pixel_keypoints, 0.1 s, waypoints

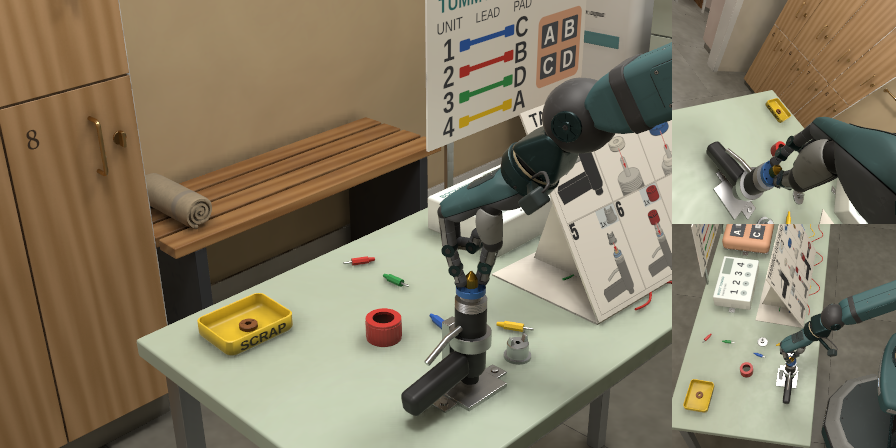R 156 57 1098, 5 90 44, -81 -22 54, 0, tips 7 37 125, 25 55 126, 7 44 71. Camera 704, -5 -90 -44

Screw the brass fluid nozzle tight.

R634431501t509507499i496492496m500500500
